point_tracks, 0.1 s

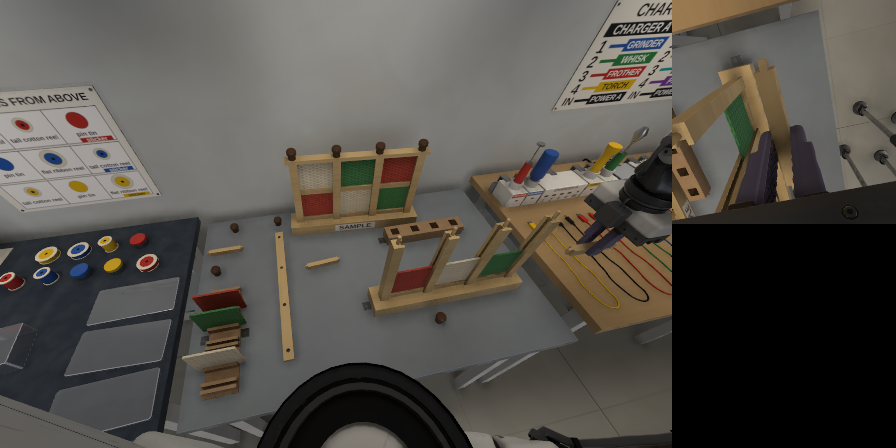R 501 42 537, 0 67 75, 19 73 -65, 13. Base. Head 14 48. Camera 1454, 0 -67 -74
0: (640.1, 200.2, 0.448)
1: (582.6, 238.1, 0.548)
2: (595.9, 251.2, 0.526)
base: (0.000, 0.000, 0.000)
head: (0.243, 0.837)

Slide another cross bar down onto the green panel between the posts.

0: (617.9, 171.8, 0.452)
1: (567.2, 216.9, 0.548)
2: (574.8, 224.2, 0.535)
